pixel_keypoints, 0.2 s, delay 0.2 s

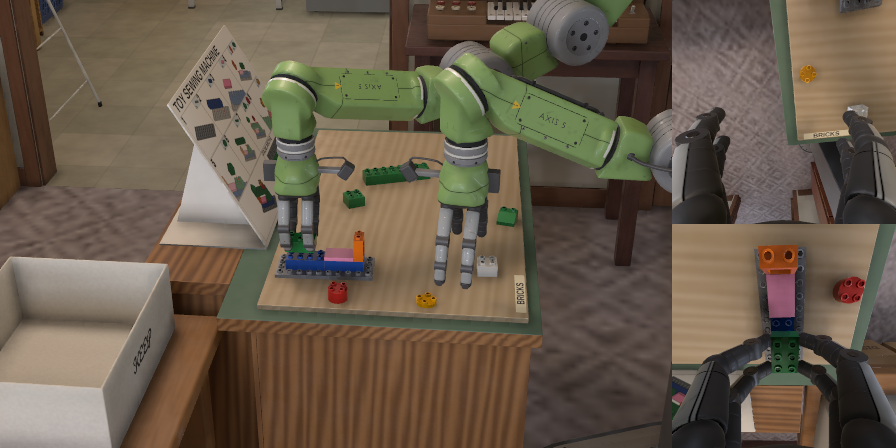R -57 21 1682, 3 87 48, -10 48 -87, 25, tips 18 -19 146, 18 22 146, -18 21 146, -18 -20 146. L 182 40 1502, 2 88 48, 26 -47 84, 126, tips 18 74 147, 18 -74 147, -18 -74 147, -18 74 147. Base. Camera 891, -2 -88 -48

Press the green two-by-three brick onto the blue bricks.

R460418501465511497462525504t500519492i500473488m500474489r500525489 L627428500 B500500500
